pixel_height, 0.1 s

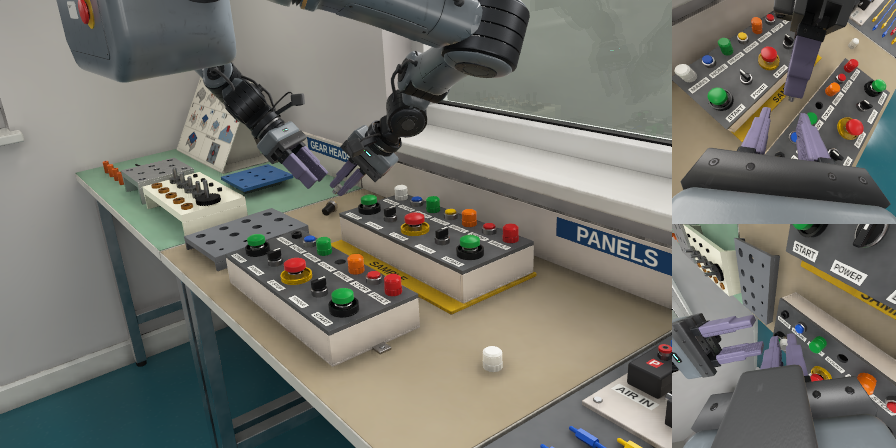R -32 419 1244, -63 71 31, 63 71 -32, 11. L -84 408 1279, 61 73 -31, -42 -2 -91, 38. Base. Camera 601, -4 37 93, 100 10 0

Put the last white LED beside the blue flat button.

R339184182499499498489 L312172190498491513500 B500500500
